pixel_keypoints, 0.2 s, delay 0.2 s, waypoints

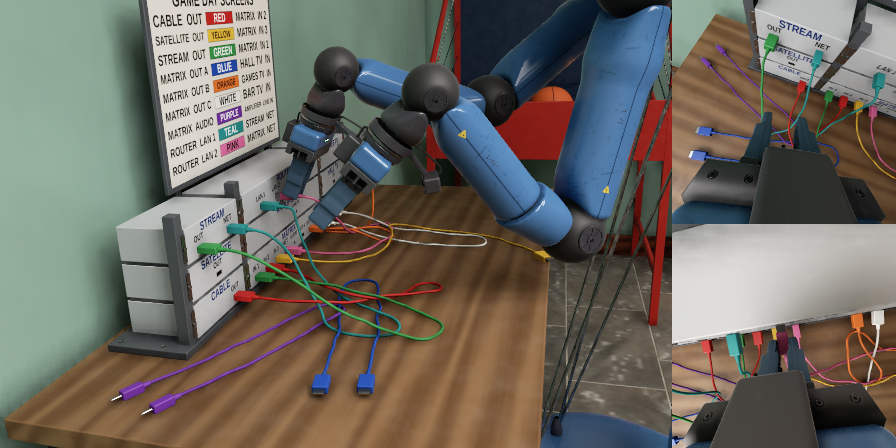R -74 -62 1191, -34 85 40, 30 -30 90, 14. L -18 -15 952, -63 71 32, 14 -30 94, 32. Base. Camera 446, -6 -95 -30

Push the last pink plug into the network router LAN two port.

R469356505446449510450445500 L542389500 B500500500
